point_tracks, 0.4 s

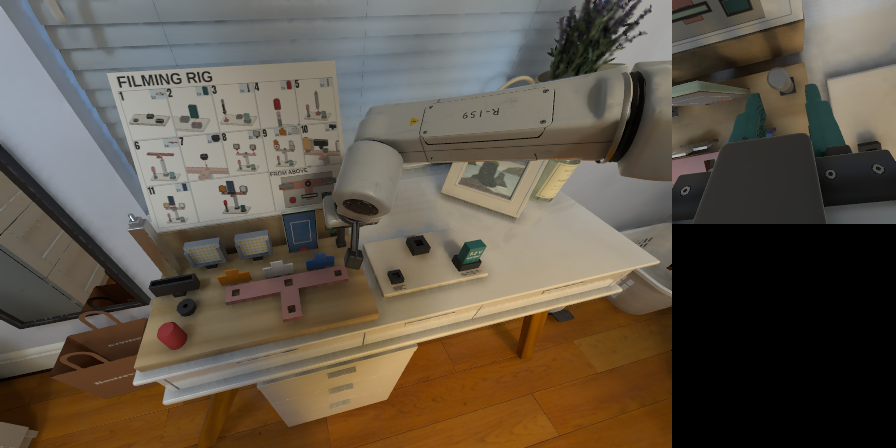R 17 0 540, -10 23 97, 98 -12 13, 39. Base. Head 4 44. Camera 1254, 0 -72 -70
0: (352.6, 206.0, 0.424)
1: (329.1, 224.7, 0.536)
2: (356.9, 221.4, 0.544)
base: (0.000, 0.000, 0.000)
head: (0.067, 0.772)

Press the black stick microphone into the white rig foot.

0: (352.8, 209.5, 0.435)
1: (328.7, 226.4, 0.547)
2: (355.7, 222.0, 0.556)
head: (0.068, 0.772)
